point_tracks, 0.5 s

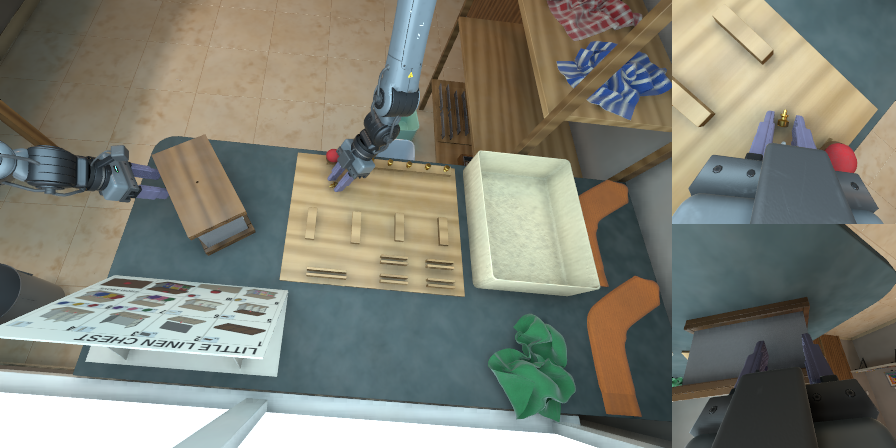R -427 -97 765, 47 3 88, -51 -81 29, 50. L 2 -116 882, -50 54 68, -47 -83 30, 28. Base. Camera 796, 7 -38 -92
0: (103.0, 174.9, 0.659)
1: (163.5, 194.2, 0.755)
2: (153.5, 171.8, 0.775)
10: (359.7, 151.6, 0.801)
11: (331.7, 174.6, 0.889)
12: (339.8, 188.1, 0.875)
base: (0.000, 0.000, 0.000)

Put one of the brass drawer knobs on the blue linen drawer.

0: (104.0, 174.5, 0.659)
1: (164.3, 193.8, 0.755)
2: (154.4, 171.4, 0.776)
10: (360.1, 150.1, 0.795)
11: (334.3, 177.3, 0.880)
12: (337.7, 182.9, 0.874)
